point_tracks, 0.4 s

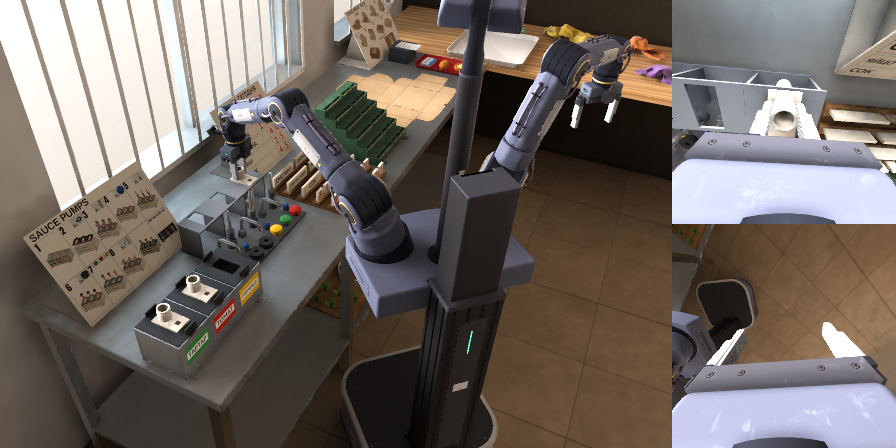R 772 -312 1784, 0 79 62, 95 -19 24, 110. L -326 -171 1994, 0 79 62, 46 -55 70, 33. Base. Camera 1232, 0 -79 -62
0: (602.1, 82.4, 1.710)
1: (572.5, 122.7, 1.768)
2: (609.0, 116.5, 1.799)
10: (234.7, 141.4, 1.920)
11: (242.9, 168.6, 2.013)
12: (233.9, 176.3, 1.976)
base: (0.000, 0.000, 0.000)

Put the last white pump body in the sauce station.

0: (602.1, 82.4, 1.710)
1: (572.4, 122.7, 1.768)
2: (609.0, 116.5, 1.799)
10: (233.2, 128.5, 1.890)
11: (240.6, 157.5, 1.979)
12: (233.3, 163.5, 1.950)
